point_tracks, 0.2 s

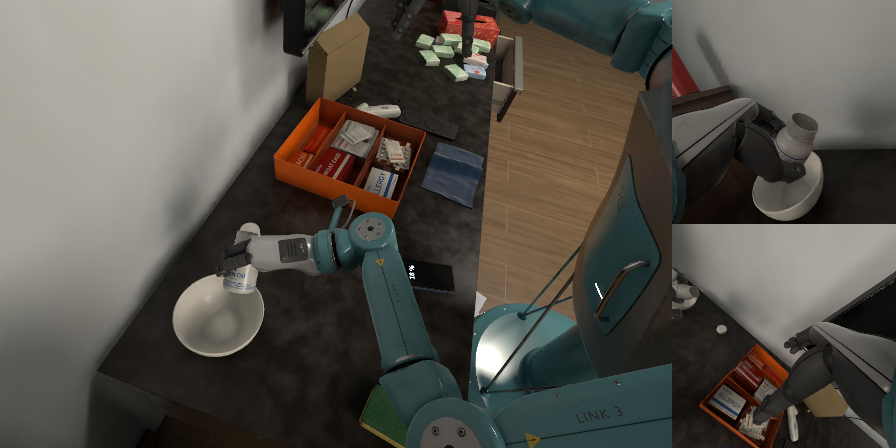R 157 -299 612, -12 62 77, -95 -31 10, 96, tips 15 -12 123, 21 106 124, 4 106 125. L -153 67 613, -67 33 66, 72 9 69, 46, tips 15 -13 124, 21 -73 125, 4 -74 125. Camera 679, 12 -62 -77
0: (458.7, -47.2, 0.519)
1: (466.0, 48.9, 0.606)
2: (396.8, 30.4, 0.617)
3: (0.015, -0.012, 0.123)
4: (0.021, 0.106, 0.124)
5: (0.004, 0.106, 0.125)
10: (284.2, 242.6, 0.533)
11: (258.7, 264.3, 0.636)
12: (222.7, 263.7, 0.590)
13: (0.015, -0.013, 0.124)
14: (0.021, -0.073, 0.125)
15: (0.004, -0.074, 0.125)

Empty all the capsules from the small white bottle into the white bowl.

0: (458.8, -47.4, 0.519)
1: (466.1, 48.8, 0.606)
2: (396.9, 30.3, 0.617)
10: (274.6, 254.2, 0.521)
11: (244.2, 286.5, 0.608)
12: (215.4, 286.4, 0.572)
13: (0.016, -0.027, 0.122)
14: (0.021, -0.064, 0.123)
15: (0.004, -0.069, 0.124)
